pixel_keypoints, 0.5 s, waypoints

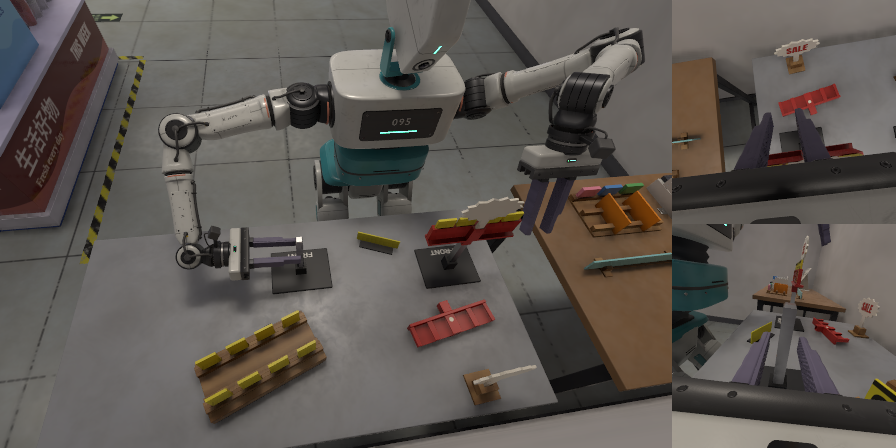R -107 71 904, 98 -3 20, 14 83 -54, 42. L 409 5 700, 0 85 52, -99 8 -13, 35. Base. Camera 1676, 6 -55 -83

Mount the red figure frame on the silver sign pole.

R401535472448505480450561473 L717421500 B500500500
